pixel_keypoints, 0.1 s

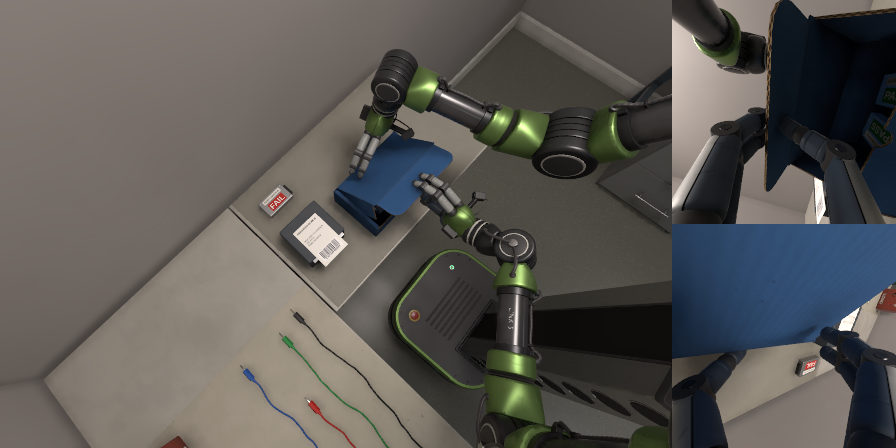R 66 -154 823, -30 74 60, -30 53 -80, 82, tips 0 -52 145, 12 48 147, -12 48 146. L 187 -88 728, -72 -69 3, -11 16 98, 0, tips 0 3 142, 12 -10 147, -12 -10 147. Base. Camera 847, -3 -28 -96

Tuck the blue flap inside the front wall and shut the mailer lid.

R544342501531398498521419505t500503500i500500500m500500500 L613496546576442530579439531t500481488i500523488m500525488 B500500500
